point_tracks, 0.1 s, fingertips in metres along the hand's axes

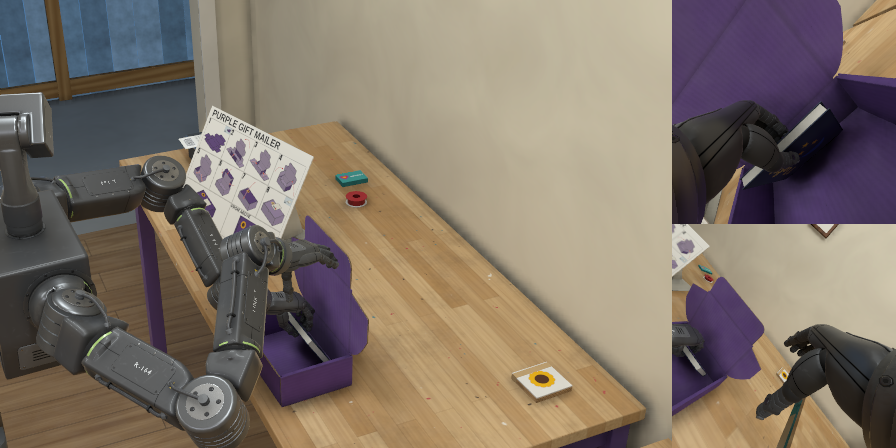R -53 100 1813, 23 70 68, 64 -63 43, 81, tips 12 -10 103, 18 89 104, 3 89 105, -11 90 102, -23 85 87. L -73 223 2126, 31 72 62, -87 48 -13, 15, tips 13 -23 105, 17 -52 106, 3 -51 104, -11 -49 102, -23 -49 91. Base. Camera 2118, 0 -87 -50
0: (288.6, 232.1, 1.731)
1: (287.7, 296.3, 1.791)
2: (324.0, 259.8, 1.834)
3 thumb: (0.012, -0.010, 0.103)
4 index: (0.018, 0.089, 0.104)
5 middle: (0.003, 0.089, 0.105)
6 ring: (-0.011, 0.090, 0.102)
7 little: (-0.023, 0.085, 0.087)
10: (281.5, 289.3, 2.052)
11: (293.5, 331.8, 2.124)
12: (308.0, 323.6, 2.129)
13 thumb: (0.013, -0.023, 0.105)
14 index: (0.017, -0.052, 0.106)
15 middle: (0.003, -0.051, 0.104)
16 ring: (-0.011, -0.049, 0.102)
17 little: (-0.023, -0.049, 0.091)
base: (0.000, 0.000, 0.000)

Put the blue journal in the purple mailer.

0: (288.6, 232.1, 1.732)
1: (287.8, 296.3, 1.791)
2: (324.0, 259.8, 1.834)
3 thumb: (0.012, -0.009, 0.104)
4 index: (0.018, 0.089, 0.105)
5 middle: (0.003, 0.090, 0.105)
7 little: (-0.024, 0.088, 0.085)
10: (280.1, 289.2, 2.056)
11: (290.3, 333.8, 2.124)
12: (307.2, 324.4, 2.130)
13 thumb: (0.013, -0.020, 0.104)
14 index: (0.017, -0.057, 0.105)
15 middle: (0.003, -0.056, 0.105)
16 ring: (-0.011, -0.056, 0.102)
17 little: (-0.023, -0.057, 0.092)
